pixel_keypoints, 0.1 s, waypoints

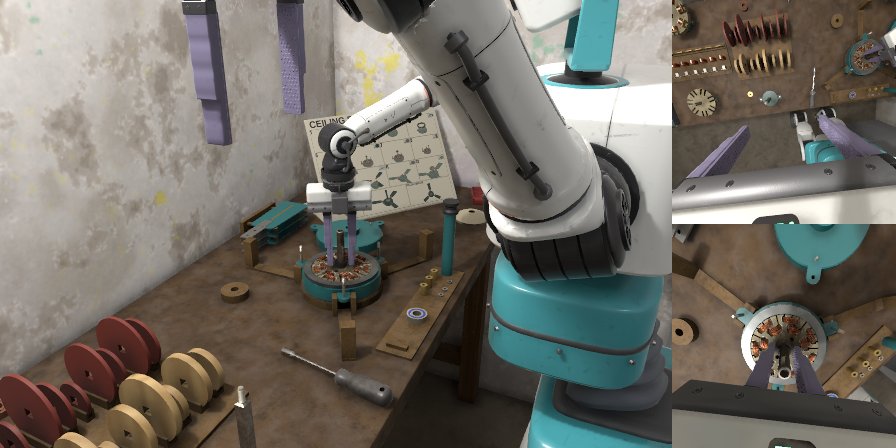R 10 73 1173, 3 91 42, 100 -4 2, 33. L -81 -115 585, 3 91 41, 46 -38 80, 128. Base. Camera 626, -3 -91 -41

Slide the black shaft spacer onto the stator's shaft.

R502473501490550500517549500 L413157499 B500500500
